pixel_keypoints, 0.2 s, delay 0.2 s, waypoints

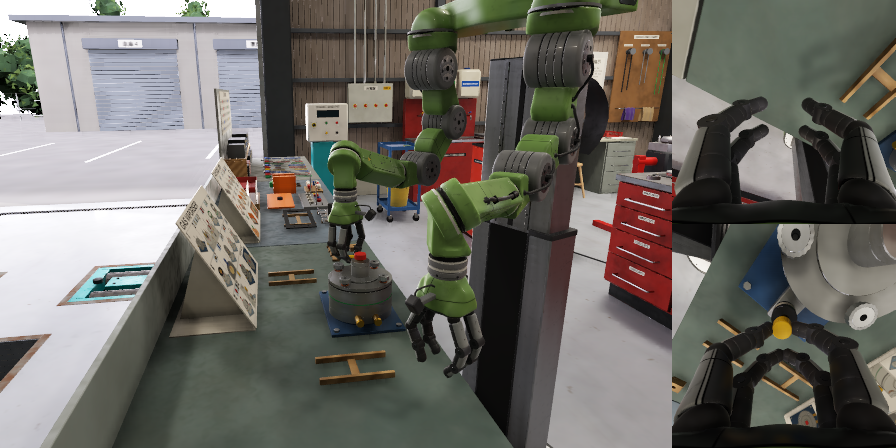R 26 82 1192, 2 96 28, -61 23 -76, 15, tips 19 -17 146, 18 14 146, -18 4 147, -18 -7 146. L 175 220 747, 2 96 28, -65 -20 74, 37, tips 19 27 146, 18 -26 147, -18 -26 147, -18 27 146. Base. Camera 519, -1 -96 -28

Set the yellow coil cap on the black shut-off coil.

R508482500511546495507550504t500513495i500482492m500480489r500520490 L608597500590685503621709498t500500500i500499500m500501500r500500500 B500501500
